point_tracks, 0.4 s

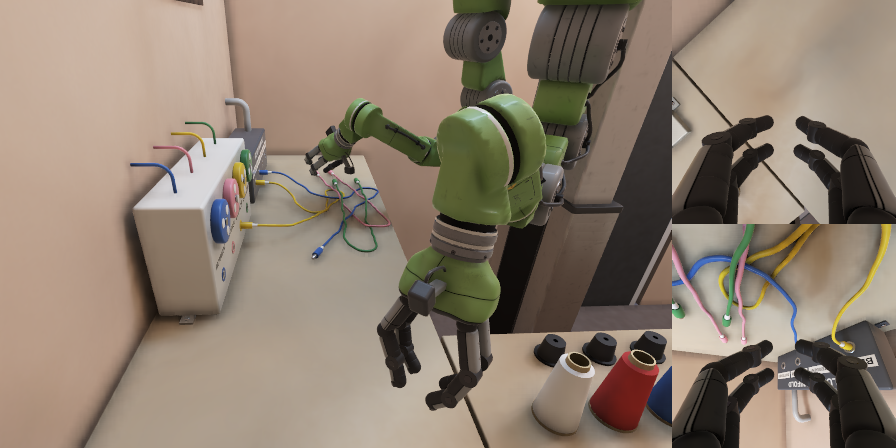R -52 -175 1116, -47 33 82, -78 28 -56, 24, tips 19 -20 146, 18 20 146, -18 19 147, -18 -20 147. L 96 168 409, -17 95 26, -78 -29 55, 24, tips 18 20 146, 18 -20 147, -18 -20 147, -18 20 146. Base. Camera 474, 2 -88 -47
0: (336.9, 144.3, 1.018)
1: (323.5, 163.0, 1.128)
2: (311.7, 165.8, 1.104)
3: (0.019, -0.020, 0.146)
4: (0.018, 0.020, 0.146)
5: (-0.018, 0.019, 0.147)
6: (-0.018, -0.020, 0.147)
10: (450.5, 277.0, 0.377)
11: (405.5, 367.1, 0.421)
12: (442.1, 387.8, 0.397)
13: (0.018, 0.020, 0.146)
14: (0.018, -0.020, 0.147)
15: (-0.018, -0.020, 0.147)
16: (-0.018, 0.020, 0.146)
base: (0.000, 0.000, 0.000)

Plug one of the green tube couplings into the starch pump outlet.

0: (338.0, 145.4, 1.045)
1: (332.7, 161.7, 1.163)
2: (319.5, 163.1, 1.148)
3: (0.019, -0.020, 0.147)
10: (450.8, 276.8, 0.377)
11: (405.6, 366.9, 0.421)
12: (442.5, 387.7, 0.396)
13: (0.018, 0.020, 0.147)
16: (-0.018, 0.020, 0.147)
